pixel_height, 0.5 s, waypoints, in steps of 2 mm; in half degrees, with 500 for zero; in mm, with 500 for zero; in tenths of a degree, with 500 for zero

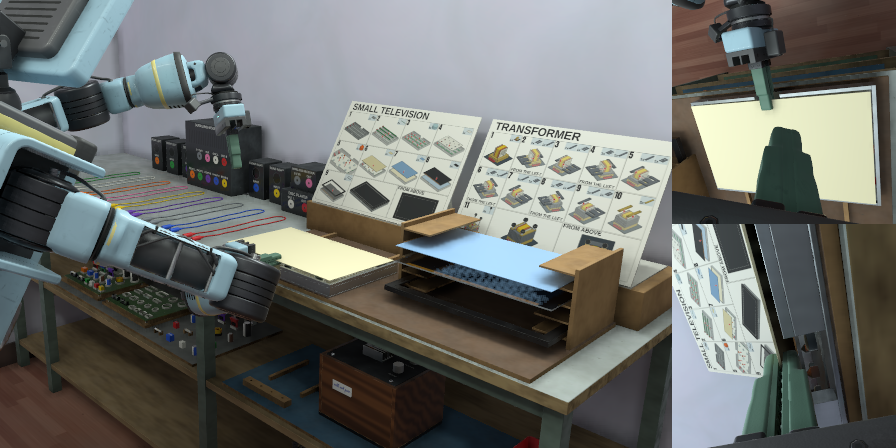R -123 509 1478, 70 1 71, -1 100 0, 1. L -214 307 1539, 18 94 -28, -34 33 88, 0. Base. Camera 1353, 1 28 96, 100 -3 0

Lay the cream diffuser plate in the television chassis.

R274260420499500501499 L235162523500500500501 B500500500
